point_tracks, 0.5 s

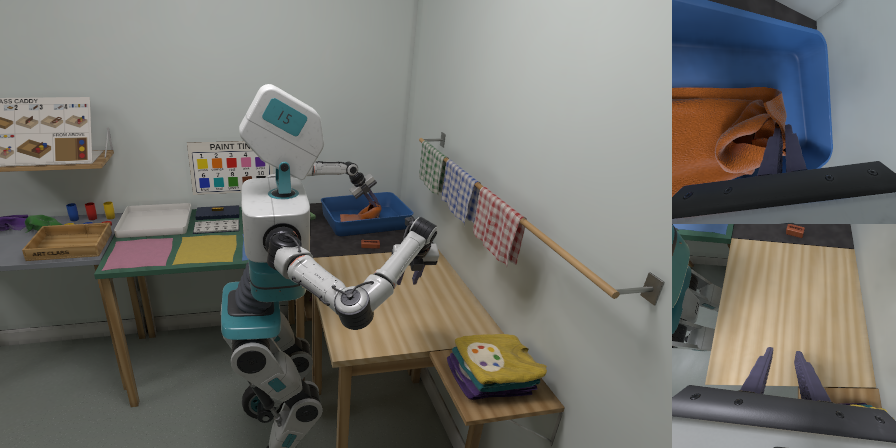R 226 178 1469, -5 62 79, 100 -1 8, 40. L 209 -91 2327, 55 67 51, 79 -61 -4, 6. Base. Camera 1024, 2 -90 -44
0: (412.8, 257.8, 1.375)
1: (396.6, 279.0, 1.467)
2: (415.1, 278.6, 1.472)
10: (364.2, 188.2, 2.266)
11: (378.5, 203.4, 2.326)
12: (374.4, 206.6, 2.327)
base: (0.000, 0.000, 0.000)

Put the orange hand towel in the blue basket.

0: (412.8, 257.9, 1.375)
1: (396.6, 279.1, 1.467)
2: (415.1, 278.7, 1.472)
10: (369.3, 193.4, 2.291)
11: (385.1, 206.3, 2.350)
12: (381.3, 209.9, 2.352)
